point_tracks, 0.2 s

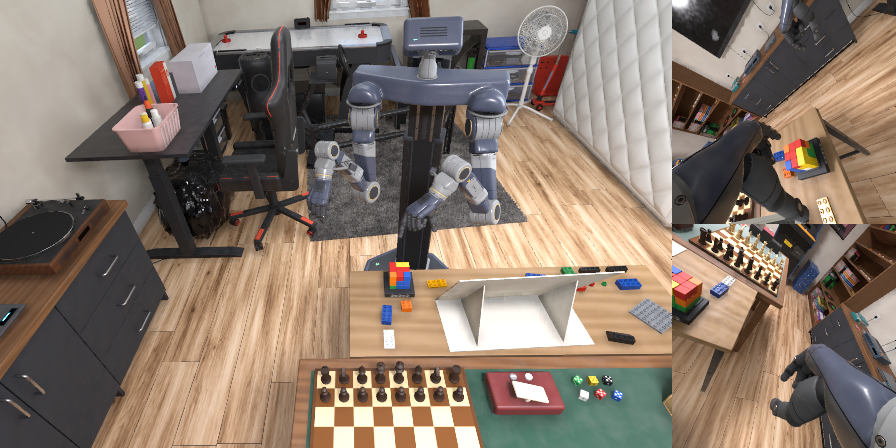R -40 -26 1383, 6 77 64, -30 62 -72, 16, tips 15 25 124, 15 69 125, 7 43 74, -10 40 66, -21 39 60. L 266 26 1250, 7 89 46, 98 -16 15, 72, tips 15 12 123, 15 -106 123, 6 -44 74, -10 -41 66, -22 -39 60. Base. Camera 1021, -5 -77 -64
0: (321.4, 188.5, 1.306)
1: (325.6, 212.8, 1.395)
2: (322.4, 218.9, 1.370)
3: (0.015, 0.025, 0.124)
4: (0.015, 0.069, 0.125)
5: (0.007, 0.043, 0.074)
6: (-0.010, 0.040, 0.066)
7: (-0.021, 0.039, 0.060)
10: (417.3, 197.3, 1.195)
11: (429.5, 228.7, 1.257)
12: (402.9, 233.1, 1.243)
13: (0.015, 0.012, 0.123)
14: (0.015, -0.106, 0.123)
15: (0.006, -0.044, 0.074)
16: (-0.010, -0.041, 0.066)
17: (-0.022, -0.039, 0.060)
base: (0.000, 0.000, 0.000)

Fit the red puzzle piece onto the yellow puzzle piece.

done
